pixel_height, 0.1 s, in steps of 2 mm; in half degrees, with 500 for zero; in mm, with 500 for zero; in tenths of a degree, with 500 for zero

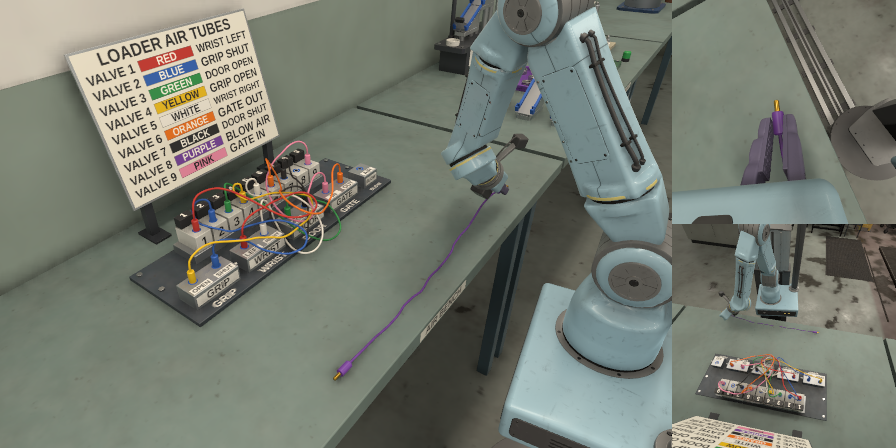R 344 568 942, 56 68 48, 64 1 -77, 12. Base. Camera 1472, -2 57 82, 100 3 0

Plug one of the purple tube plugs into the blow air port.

R496170472489507513488 B500500500
